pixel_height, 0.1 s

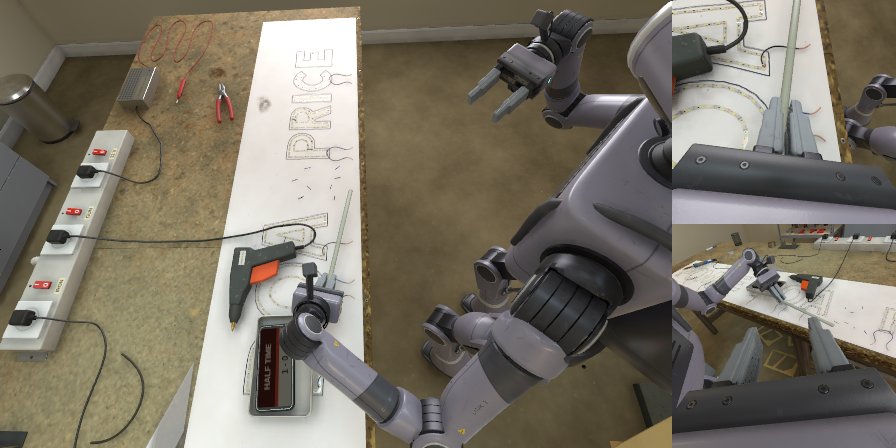R 271 490 511, -76 31 -56, -59 1 81, 54. L -57 732 232, 16 71 68, 97 0 -23, 10. Camera 779, -5 89 46, 100 5 0

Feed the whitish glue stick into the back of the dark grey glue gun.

R466115260506494494494 L338260063501510499490
